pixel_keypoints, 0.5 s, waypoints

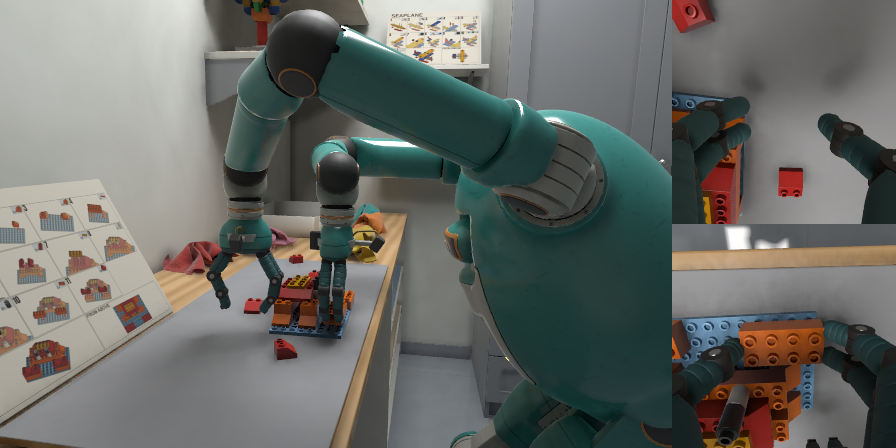R -1 145 854, -2 99 15, -15 15 -98, 58, tips 0 -39 145, 12 37 146, -12 36 146. L -156 134 837, -3 99 15, -100 -4 7, 53, tips 0 36 146, 12 -34 147, -12 -34 146. Base. Camera 338, 1 -99 -16

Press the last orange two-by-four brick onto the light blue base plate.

R500529502501620493495637510t500514497i500489498m500489498 L409512500388612500432615500t500500500i500500500m500500500
